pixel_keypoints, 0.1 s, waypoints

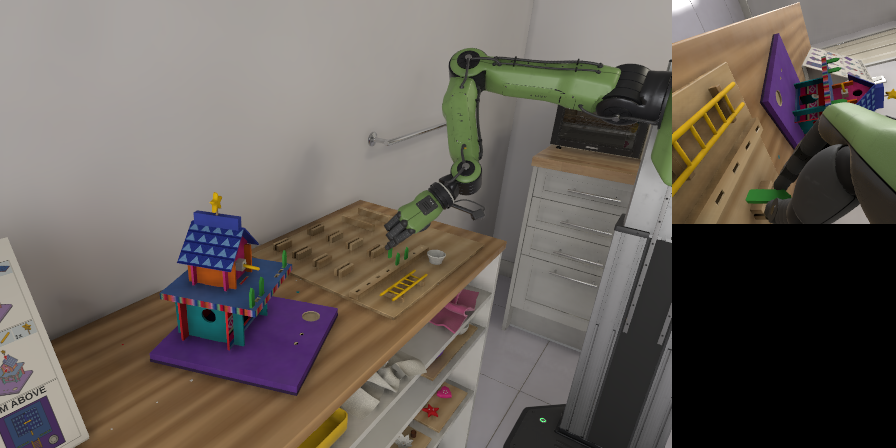R 127 45 1103, -57 60 56, -57 21 -80, 2, tips 15 33 124, 16 57 126, 6 44 71, -10 40 63. Base. Camera 1439, 3 -92 -39

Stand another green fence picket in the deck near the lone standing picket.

R591480501556527498552530503t500502500i500497499m500500500r500500500 B584500501
